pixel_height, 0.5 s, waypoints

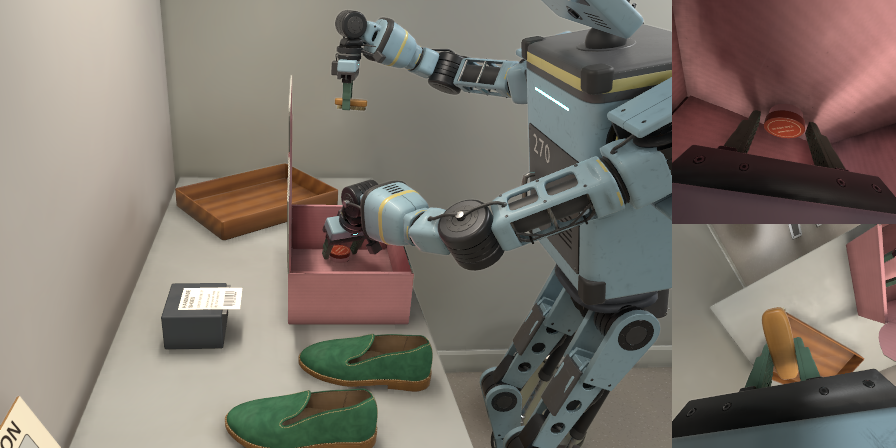R 45 416 1622, -1 100 -7, -13 -7 -99, 28. L 35 688 1285, -19 87 46, -92 1 -39, 64. Base. Camera 713, 2 43 90, 100 -4 0

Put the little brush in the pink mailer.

R361146200501459501487 L342211135500500500534 B500500500
